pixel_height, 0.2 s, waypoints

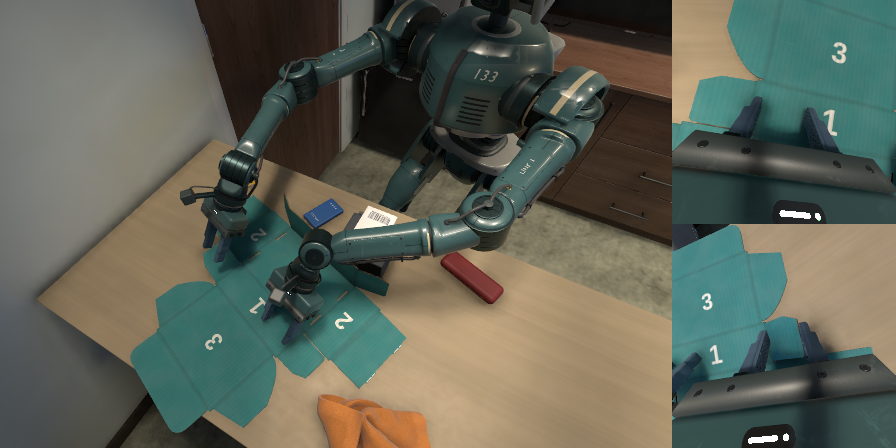R -287 676 420, -40 81 -43, -66 7 74, 42. L -132 716 255, -44 80 -42, -69 0 72, 59. Base. Camera 734, -1 81 59, 100 1 0

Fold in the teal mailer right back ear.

R222259062495497494495 L278327000503501497501 B500500500
